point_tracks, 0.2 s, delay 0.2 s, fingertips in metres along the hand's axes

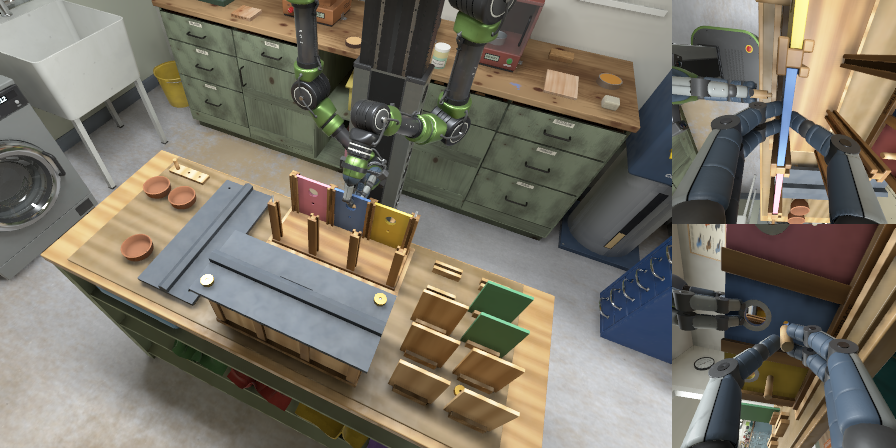R 70 -70 1131, -41 70 -58, -35 47 81, 5, tips 0 -11 145, 12 12 147, -12 9 146. L 45 -73 1037, -5 62 78, -41 70 -58, 1, tips 0 10 144, 12 -8 145, -12 -8 145. Base. Camera 936, 4 -62 -78
0: (371.9, 175.3, 1.201)
1: (359.5, 197.9, 1.121)
2: (356.3, 202.1, 1.141)
3 thumb: (0.000, -0.011, 0.145)
4 index: (0.012, 0.012, 0.147)
5 middle: (-0.012, 0.009, 0.146)
10: (354.9, 164.9, 0.943)
11: (349.6, 199.5, 1.031)
12: (352.6, 194.5, 1.043)
13 thumb: (0.000, 0.010, 0.144)
14 index: (0.012, -0.008, 0.145)
15 middle: (-0.012, -0.008, 0.145)
base: (0.000, 0.000, 0.000)

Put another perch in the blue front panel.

0: (371.5, 175.6, 1.202)
1: (358.7, 198.6, 1.124)
2: (356.1, 202.0, 1.140)
3 thumb: (0.000, -0.008, 0.144)
4 index: (0.012, 0.008, 0.145)
5 middle: (-0.012, 0.008, 0.146)
10: (354.9, 166.5, 0.948)
11: (349.9, 200.6, 1.036)
12: (352.6, 195.9, 1.047)
13 thumb: (0.000, -0.018, 0.127)
14 index: (0.012, 0.012, 0.135)
15 middle: (-0.012, 0.013, 0.134)
